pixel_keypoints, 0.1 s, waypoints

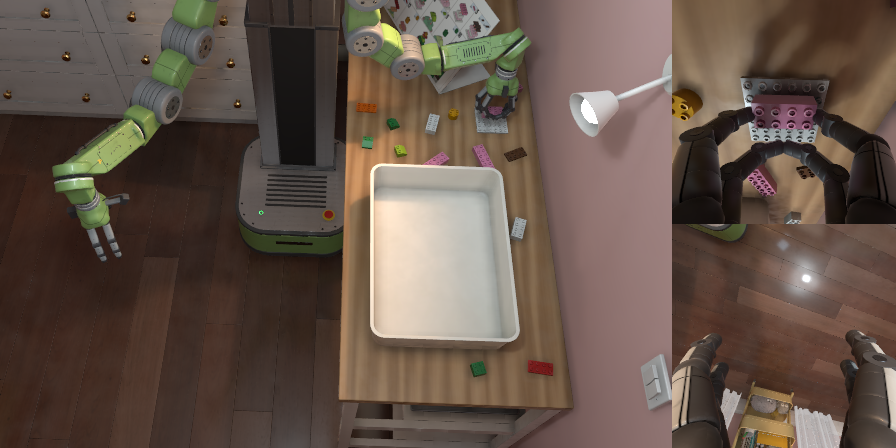R -586 18 1669, -3 48 88, 32 84 -45, 126, tips 18 -74 147, 18 74 147, -18 74 147, -18 -74 147. L 489 -341 2032, -4 64 77, 100 3 3, 57, tips 18 36 146, 18 -37 146, -18 -6 139, -18 6 139. Base. Camera 1648, 3 -48 -88

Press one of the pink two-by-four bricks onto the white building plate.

R256474500266474500275546500t500500500i500500500m500500500r500500500 L665288500666335500645334500t500468490i500546483m500510494r500490495 B500500500
